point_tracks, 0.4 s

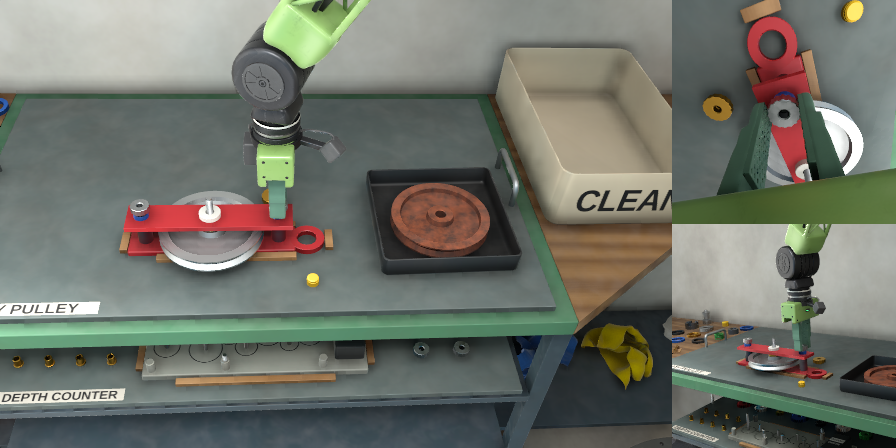R -85 -23 1030, -4 73 69, 2 69 -73, 27. Camera 775, 4 -73 -68
0: (276.0, 142.2, 0.948)
1: (278.0, 197.3, 1.047)
2: (276.6, 218.5, 1.013)

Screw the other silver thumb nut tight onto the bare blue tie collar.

0: (276.0, 142.1, 0.948)
1: (278.1, 193.9, 1.052)
2: (276.4, 221.9, 1.008)
